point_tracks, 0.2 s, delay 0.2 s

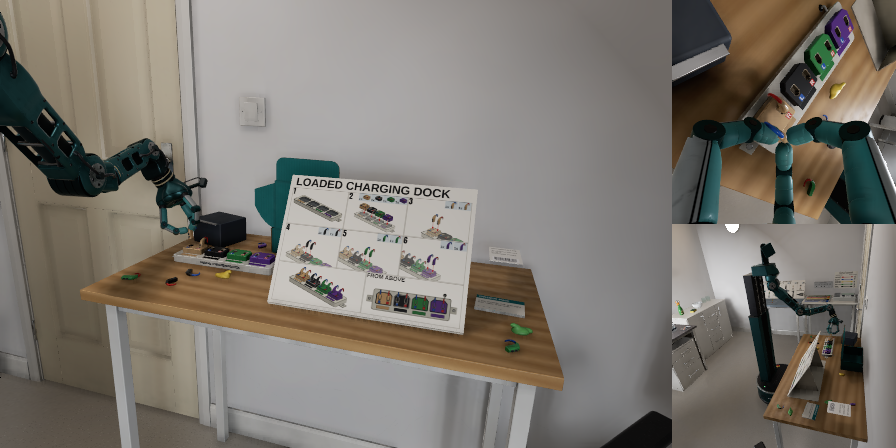R -400 22 1258, 45 89 -7, -8 -4 -100, 9, tips 0 -14 136, 10 6 136, -11 6 135. Base. Camera 446, 3 -96 -27
0: (171.6, 192.2, 1.266)
1: (192.1, 230.9, 1.272)
2: (187.8, 230.7, 1.243)
3: (0.000, -0.014, 0.136)
4: (0.010, 0.006, 0.136)
5: (-0.011, 0.006, 0.135)
base: (0.000, 0.000, 0.000)

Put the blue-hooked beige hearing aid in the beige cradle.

0: (172.9, 197.7, 1.270)
1: (192.2, 236.7, 1.276)
2: (188.8, 236.6, 1.250)
3: (0.000, -0.011, 0.134)
4: (0.009, 0.004, 0.134)
5: (-0.010, 0.006, 0.134)
